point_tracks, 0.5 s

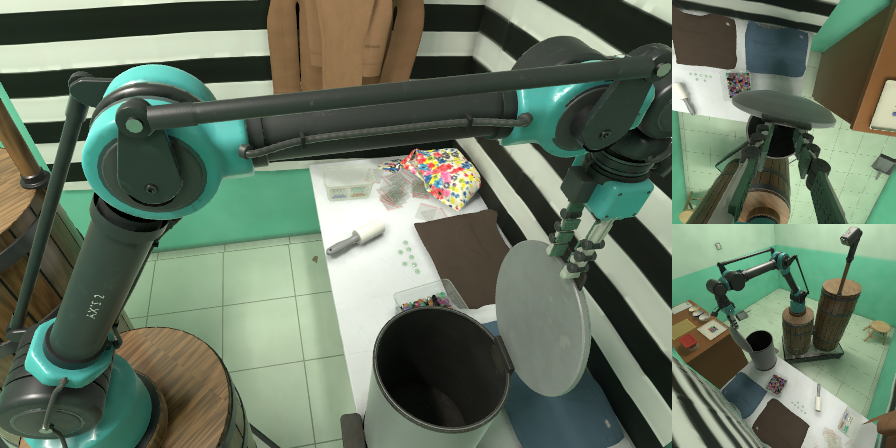R 327 45 640, -1 71 71, 11 70 -70, 30. Camera 1104, 1 -71 -71
0: (600.9, 190.5, 0.555)
1: (556.9, 241.7, 0.657)
2: (573.7, 268.3, 0.622)

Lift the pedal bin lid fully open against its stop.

0: (551.3, 191.6, 0.579)
1: (513.6, 229.9, 0.696)
2: (541.5, 275.9, 0.634)
